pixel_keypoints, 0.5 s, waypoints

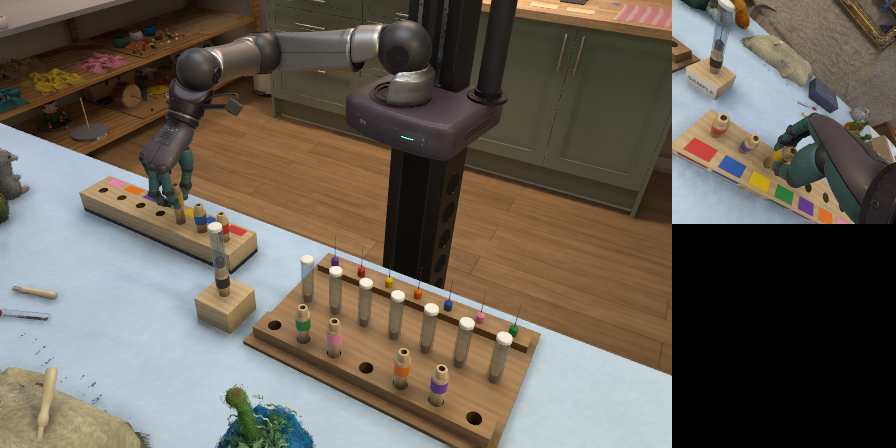R -295 -48 1027, -1 82 57, -51 49 -71, 14, tips 15 31 124, 24 58 126, 6 61 125, -10 43 56, -22 42 50. Base. Camera 666, 1 -81 -58

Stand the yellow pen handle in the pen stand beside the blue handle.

R331375501346458497338465506t503517494i498491497m500491496r500500500l501500500 B500500500
